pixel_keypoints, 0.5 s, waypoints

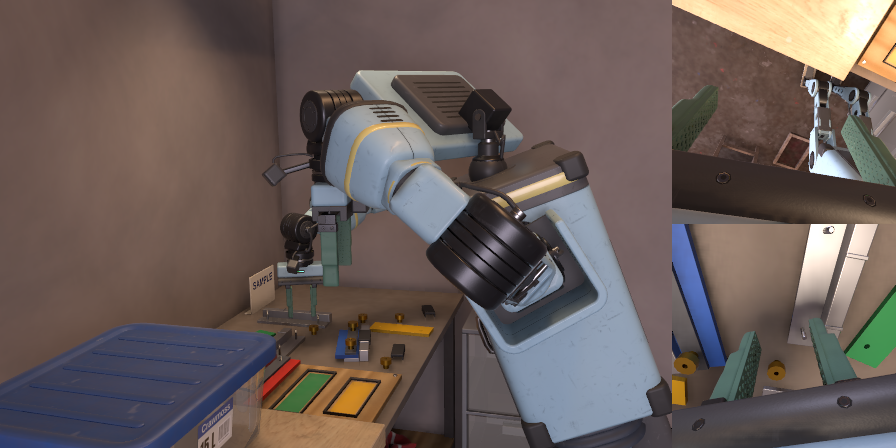R -83 215 1672, 3 99 17, -100 4 -8, 44. L 3 59 951, 4 99 17, 16 -17 97, 110. Base. Camera 589, -3 -98 -17

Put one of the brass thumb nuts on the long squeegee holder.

R475549537488616539464619535 L498435500508548500494580500
